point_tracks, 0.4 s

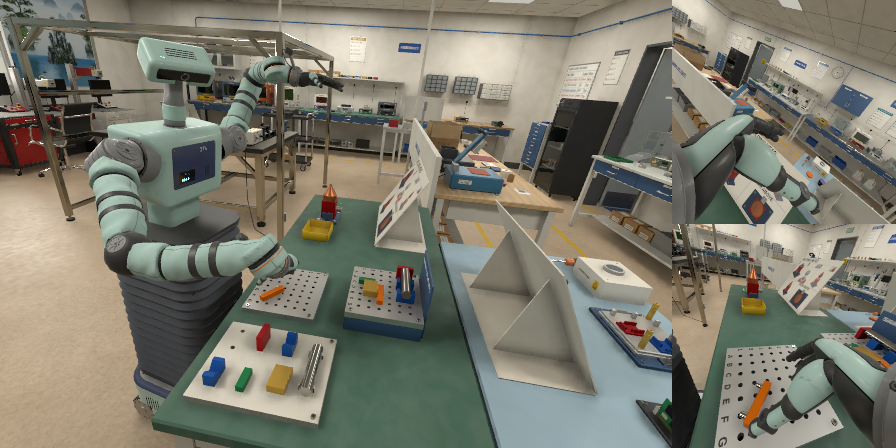R -148 131 809, -42 58 70, 74 -23 63, 61, tips 13 -10 103, 13 89 104, 5 36 62. L -17 -458 1059, 68 57 -46, -68 26 -69, 81, tips 13 10 103, 18 -89 104, 3 -89 105. Base. Camera 548, 7 -91 -41
0: (291.7, 250.1, 0.724)
1: (262.6, 280.0, 0.784)
2: (289.8, 269.3, 0.834)
3: (0.013, -0.010, 0.103)
4: (0.013, 0.089, 0.104)
5: (0.005, 0.036, 0.062)
10: (306.8, 72.9, 1.115)
11: (319.1, 84.7, 1.025)
12: (340.1, 85.9, 1.094)
13: (0.013, 0.010, 0.103)
14: (0.018, -0.089, 0.104)
15: (0.003, -0.089, 0.105)
base: (0.000, 0.000, 0.000)

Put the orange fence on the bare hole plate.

0: (298.2, 258.5, 0.736)
1: (264.9, 286.5, 0.787)
2: (289.1, 273.9, 0.845)
5: (0.005, 0.037, 0.062)
10: (307.0, 73.0, 1.116)
11: (319.3, 84.8, 1.025)
12: (340.2, 86.0, 1.094)
